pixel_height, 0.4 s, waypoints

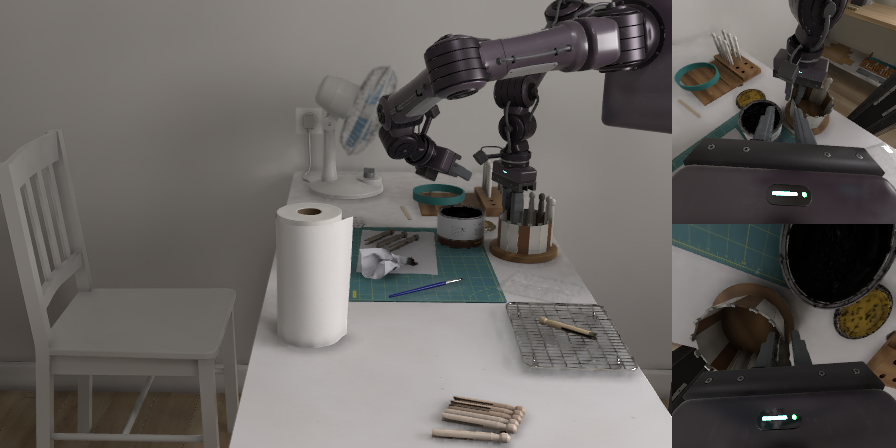R 402 617 1989, -1 100 1, -39 -1 92, 21. L 272 500 1926, 69 48 54, 61 0 -79, 26. Base. Camera 687, 0 31 95, 100 0 0

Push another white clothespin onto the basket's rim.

R512182146500502499500 L459172186 B500500500
